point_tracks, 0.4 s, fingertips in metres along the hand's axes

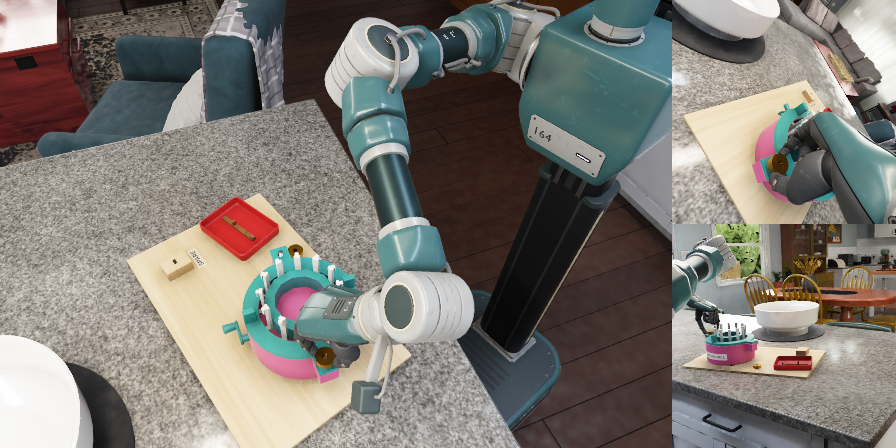R -13 175 665, -1 62 79, -90 -35 26, 11, tips 15 29 124, 15 66 126, 7 44 64, -10 42 57, -22 41 51. Base. Camera 721, -1 -66 -75
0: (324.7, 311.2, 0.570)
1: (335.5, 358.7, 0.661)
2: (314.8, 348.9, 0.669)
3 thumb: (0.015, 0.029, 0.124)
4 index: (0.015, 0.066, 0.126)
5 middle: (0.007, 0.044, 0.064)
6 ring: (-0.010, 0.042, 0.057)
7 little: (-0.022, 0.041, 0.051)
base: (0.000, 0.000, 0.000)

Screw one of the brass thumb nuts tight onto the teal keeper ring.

0: (324.4, 311.2, 0.570)
1: (335.8, 358.6, 0.660)
2: (313.9, 349.2, 0.668)
3 thumb: (0.014, 0.028, 0.124)
4 index: (0.015, 0.067, 0.126)
6 ring: (-0.011, 0.042, 0.057)
7 little: (-0.021, 0.041, 0.051)
